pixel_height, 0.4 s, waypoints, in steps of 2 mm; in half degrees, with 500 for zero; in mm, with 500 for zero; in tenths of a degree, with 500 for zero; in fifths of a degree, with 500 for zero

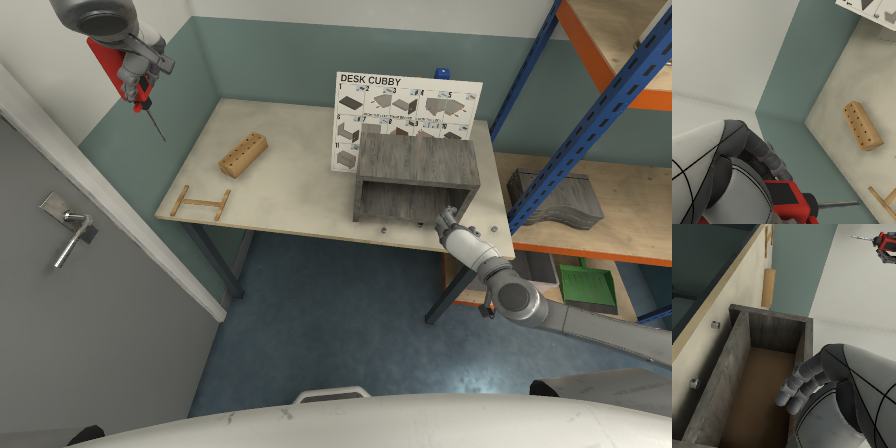R 295 619 411, 32 41 85, -88 -20 43, 46, tips 14 20 134, 24 82 135, 6 82 135, -11 82 132. L -350 322 511, -53 85 4, -12 -4 -99, 36, tips 14 -24 134, 22 -77 136, 5 -75 135, -11 -73 131. Base. Head -5 56. Camera 1574, 0 83 56, 100 0 0

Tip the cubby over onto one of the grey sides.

R460226457515476479501t500500500m500500500r500500500 L139085626500500500484t507450476i499531489m501513495r500507498 B500500500
